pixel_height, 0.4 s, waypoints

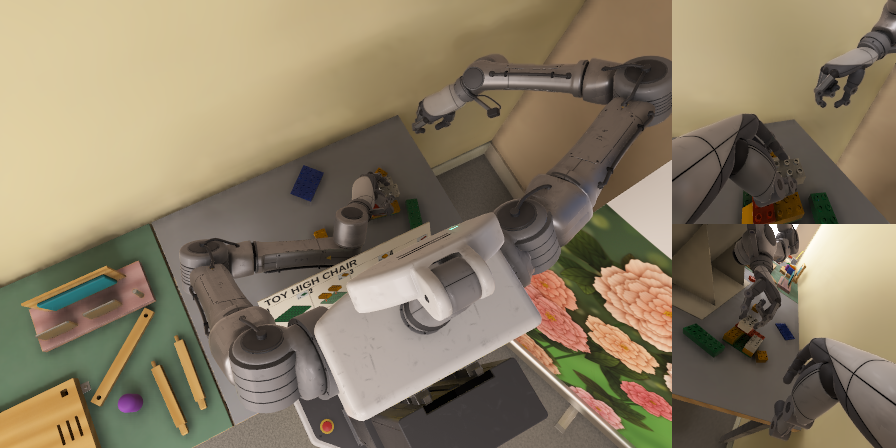R 297 1201 689, 0 100 1, -97 0 -23, 15, tips 16 29 122, 18 73 123, 7 47 80, -11 43 71. L 184 1242 522, 65 74 20, 30 -1 -95, 12, tips 16 -32 134, 18 -73 135, 7 -48 68, -11 -47 60. Base. Camera 1335, 3 94 33, 100 -4 0

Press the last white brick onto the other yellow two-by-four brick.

R429129135500500500499t500500500i500500500m500500499r500500500 L387192074500499500488t506462483i505538482m500500500r500500500 B500500500
